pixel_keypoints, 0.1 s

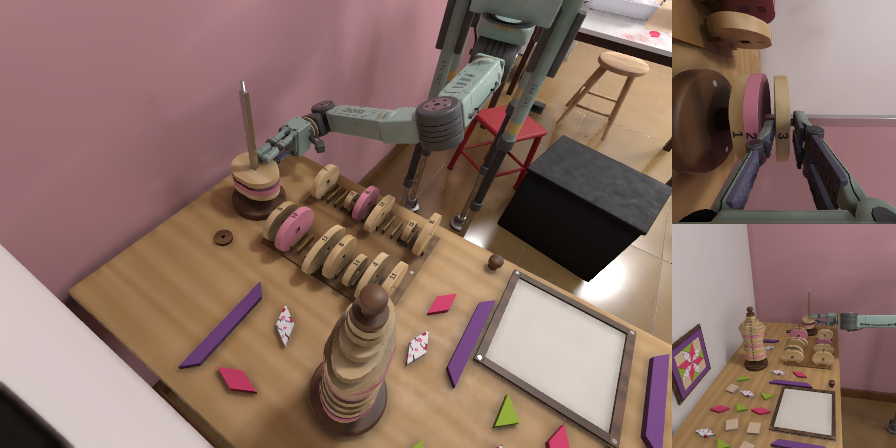R -172 -158 901, -58 60 -55, 6 -65 -76, 23. Base. Camera 695, 6 -65 -76

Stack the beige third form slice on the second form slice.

R461370501430415504429392498 B500500500
